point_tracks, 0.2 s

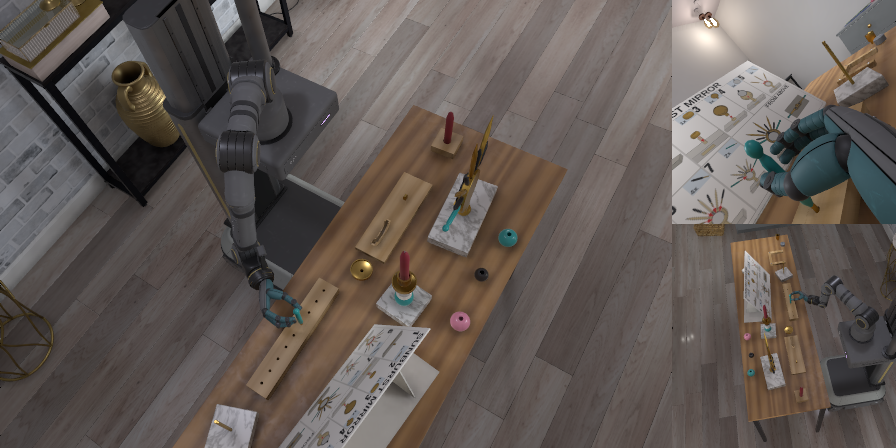R -100 213 1338, 91 32 -24, -40 83 -39, 19, tips 13 23 105, 20 55 105, 5 55 105. Base. Camera 2103, -10 -46 -88
0: (248.9, 294.5, 1.367)
1: (296.6, 305.2, 1.346)
2: (289.6, 319.8, 1.330)
3: (0.013, 0.023, 0.105)
4: (0.020, 0.055, 0.105)
5: (0.005, 0.055, 0.105)
base: (0.000, 0.000, 0.000)

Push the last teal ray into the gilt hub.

0: (250.4, 295.4, 1.365)
1: (298.3, 306.1, 1.344)
2: (291.2, 320.9, 1.329)
3: (0.012, 0.023, 0.105)
5: (0.005, 0.055, 0.106)
base: (0.000, 0.000, 0.001)
